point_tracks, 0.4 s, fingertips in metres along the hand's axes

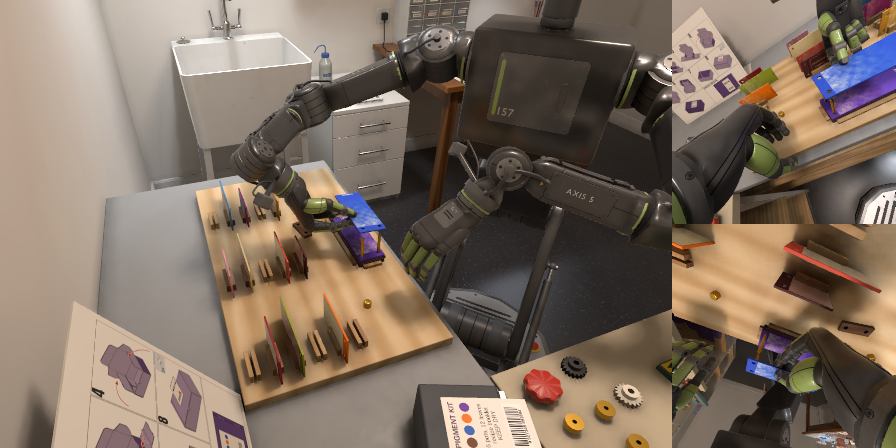R 28 -14 885, 99 7 12, -13 77 62, 0, tips 15 40 124, 24 52 126, 7 54 125, -10 43 56, -22 42 51. L 160 67 809, -6 72 69, 91 -24 33, 35, tips 15 -22 125, 21 -71 125, 4 -72 126, -12 -73 122, -27 -75 109. Base. Camera 618, 0 -81 -59
0: (289.1, 211.5, 0.871)
1: (349.6, 212.2, 0.879)
2: (348.1, 220.0, 0.892)
3 thumb: (0.015, 0.040, 0.124)
4 index: (0.024, 0.052, 0.126)
5 middle: (0.007, 0.054, 0.125)
6 ring: (-0.010, 0.043, 0.056)
7 little: (-0.022, 0.042, 0.051)
10: (436.4, 211.1, 0.726)
11: (434.7, 255.4, 0.818)
12: (409.4, 263.3, 0.800)
13 thumb: (0.015, -0.022, 0.125)
14 index: (0.021, -0.071, 0.125)
15 middle: (0.004, -0.072, 0.126)
16 ring: (-0.012, -0.073, 0.122)
17 little: (-0.027, -0.075, 0.109)
base: (0.000, 0.000, 0.000)

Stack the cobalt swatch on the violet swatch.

0: (289.8, 212.9, 0.872)
1: (350.2, 213.2, 0.881)
2: (348.7, 220.8, 0.894)
3 thumb: (0.018, 0.054, 0.119)
4 index: (0.022, 0.044, 0.122)
5 middle: (0.006, 0.048, 0.122)
7 little: (-0.021, 0.042, 0.050)
10: (436.4, 211.0, 0.726)
11: (434.8, 255.3, 0.818)
12: (409.3, 263.3, 0.800)
13 thumb: (0.015, -0.021, 0.125)
14 index: (0.021, -0.072, 0.126)
